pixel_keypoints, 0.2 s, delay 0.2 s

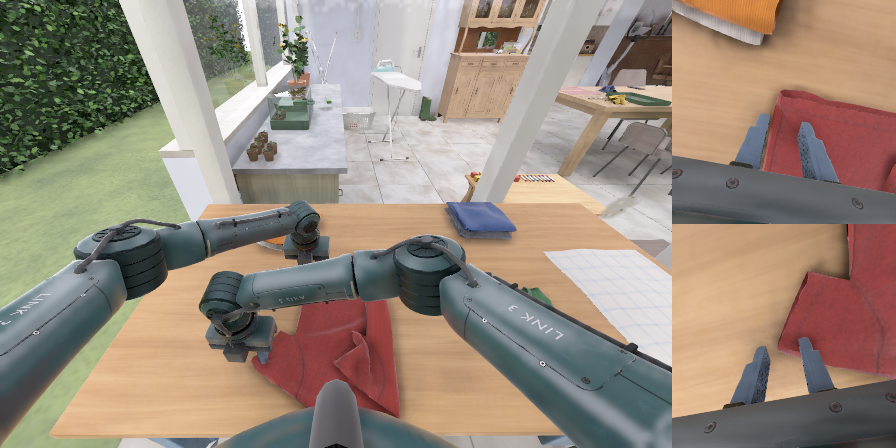R -171 273 513, -1 78 63, 100 4 -4, 33. L -71 123 696, 1 66 76, 100 3 -4, 33. Base. Head 0 39. Camera 1385, 0 -78 -63

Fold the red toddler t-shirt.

R405652508 L470527505 B500500500 E500500
